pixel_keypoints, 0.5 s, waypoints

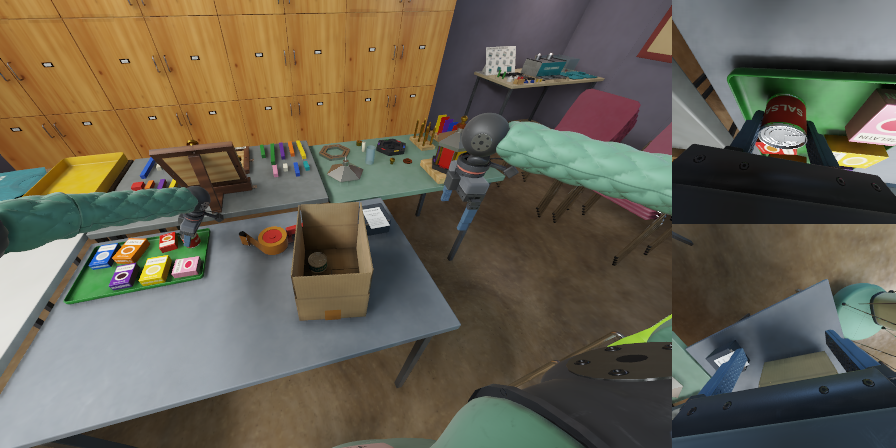R 316 -36 679, 0 73 68, 4 68 -73, 110. L -567 53 985, -44 66 61, 3 69 -73, 55. Base. Camera 750, 0 -73 -68

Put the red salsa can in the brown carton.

R632420500 L361473435354516443360499437 B500500500
